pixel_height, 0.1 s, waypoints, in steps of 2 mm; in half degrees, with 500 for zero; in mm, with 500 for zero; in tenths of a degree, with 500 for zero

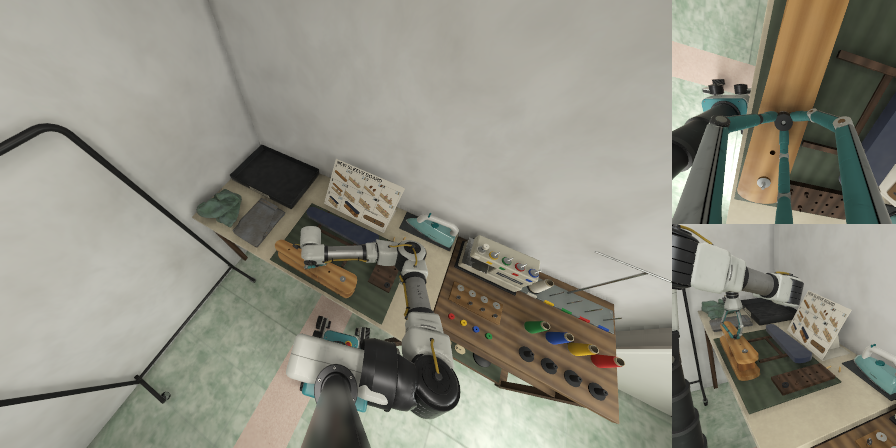R -96 1058 374, 0 100 0, 69 0 73, 21, tips 0 -17 199, 14 8 199, -15 9 199. Base. Camera 1992, 0 87 49, 100 0 0

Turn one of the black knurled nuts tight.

R316263468500547500485t500515495i482487492m517484492 B500500500
